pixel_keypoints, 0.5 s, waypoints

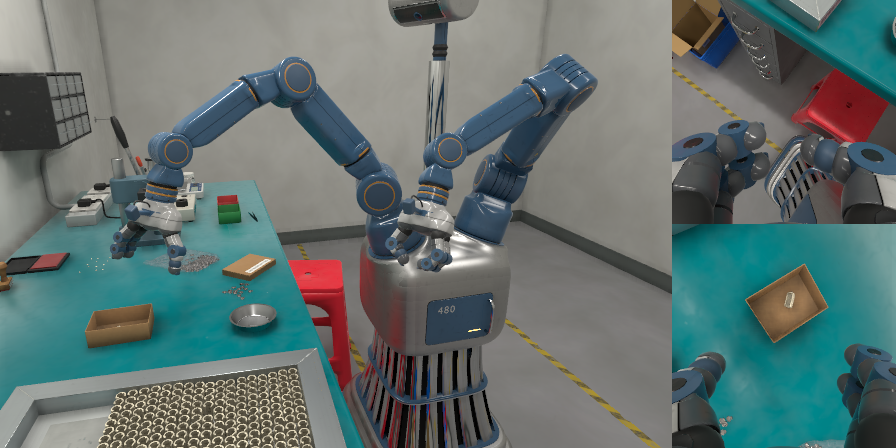R -377 65 915, -22 97 7, -93 -23 27, 101, tips 0 -63 116, 15 61 118, -16 62 118. L 151 71 871, -28 96 -7, -80 -19 57, 25, tips 0 25 108, 15 -23 109, -16 -23 109. Camera 486, -1 -95 -32

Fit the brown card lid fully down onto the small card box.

R365434591380521586341509602t500502500i500498499m500497499 L594465500568550498587557502t500500500i500500500m500501500
